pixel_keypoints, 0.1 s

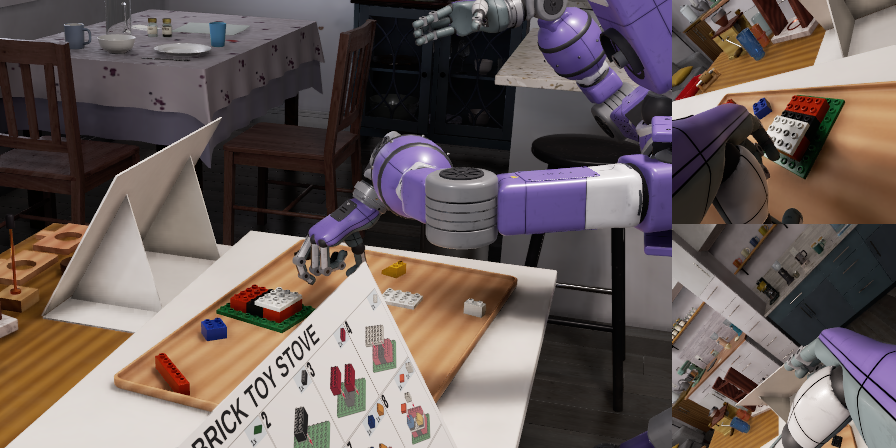R 200 -357 1817, -54 45 -71, -82 -9 56, 96, tips 15 -12 123, 21 106 124, 4 106 125, -13 107 122. L -8 91 1610, -2 95 32, 91 -11 40, 35, tips 15 -12 111, 15 -81 112, 6 -44 74, -10 -40 66. Base. Camera 680, 3 -94 -33

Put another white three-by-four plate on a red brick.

R638175500 L507478504520580502488585506t501501500i500499500m500500500r500500500 B500500500
